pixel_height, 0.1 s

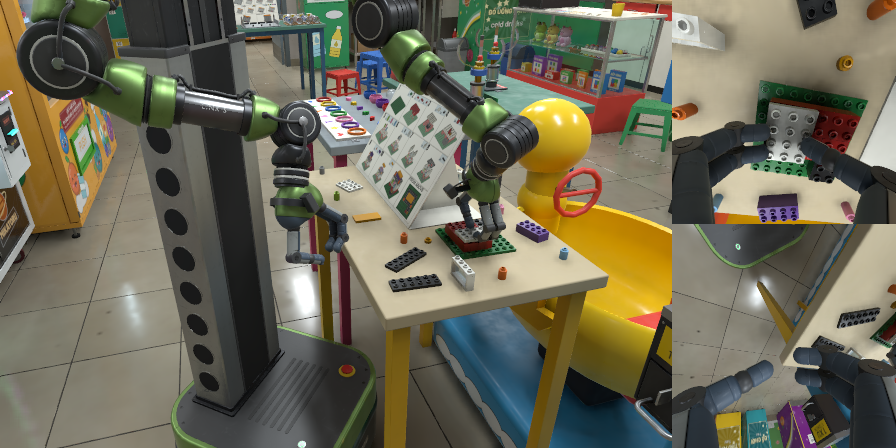R -28 458 751, 43 90 -4, 65 -28 71, 19, tips 0 -19 130, 12 17 131, -12 17 131. L 276 508 908, 0 100 0, -30 0 95, 29, tips 0 25 129, 12 -21 129, -12 -22 129. Base. Camera 542, -2 46 89, 100 3 0

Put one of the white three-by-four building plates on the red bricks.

R328256084500500500499t500500500i500500500m500500500 L473240018500500500485t500488495i500507499m500508498 B500500500
